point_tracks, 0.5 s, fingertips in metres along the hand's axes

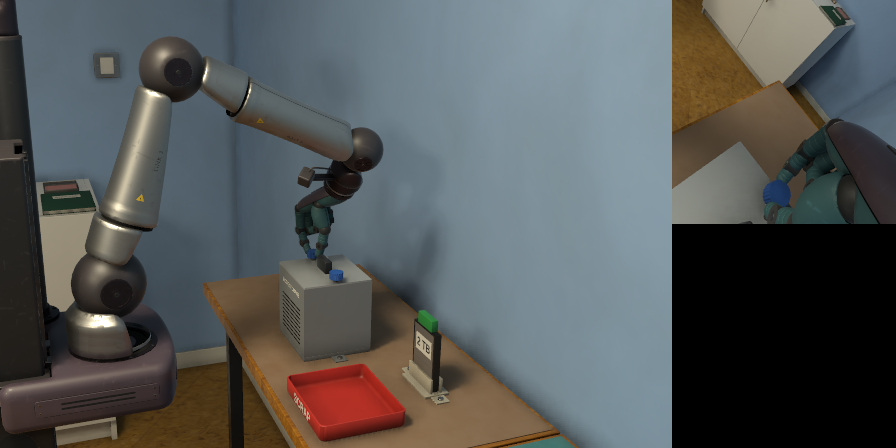R -43 48 1525, 0 96 29, -66 -22 72, 9, tips 15 31 124, 15 64 125, 6 45 63, -10 43 56, -22 42 51. Camera 1493, 1 -96 -29
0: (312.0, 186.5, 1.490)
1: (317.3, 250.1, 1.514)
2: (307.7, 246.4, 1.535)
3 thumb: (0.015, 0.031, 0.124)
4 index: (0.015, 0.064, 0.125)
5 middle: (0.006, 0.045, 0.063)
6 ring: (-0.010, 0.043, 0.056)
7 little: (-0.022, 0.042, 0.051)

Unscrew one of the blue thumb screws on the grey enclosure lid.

0: (312.7, 184.8, 1.489)
1: (318.9, 248.3, 1.515)
2: (306.5, 244.9, 1.533)
3 thumb: (0.014, 0.029, 0.124)
4 index: (0.015, 0.067, 0.125)
6 ring: (-0.011, 0.042, 0.056)
